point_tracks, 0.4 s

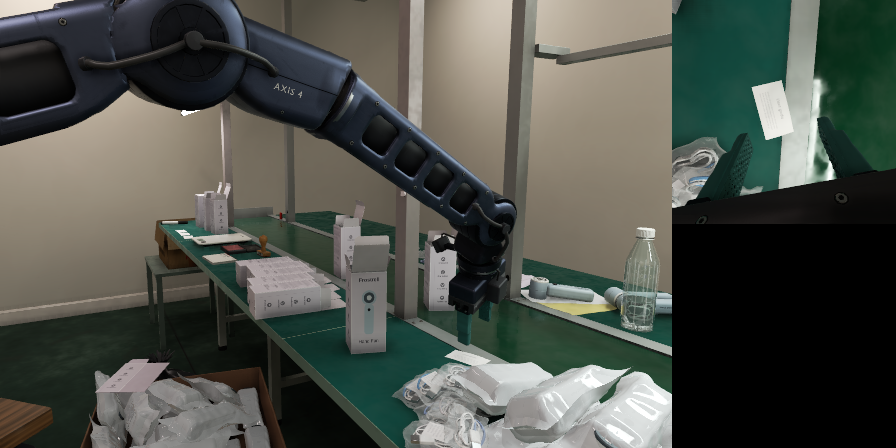R 247 180 850, 9 87 49, 67 -42 62, 65. Camera 382, 0 -99 -15
0: (477.3, 268.9, 0.791)
1: (461.8, 337.8, 0.824)
2: (485.1, 311.4, 0.876)

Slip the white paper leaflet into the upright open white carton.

0: (479.9, 271.1, 0.795)
1: (463.6, 339.6, 0.828)
2: (486.6, 313.4, 0.880)
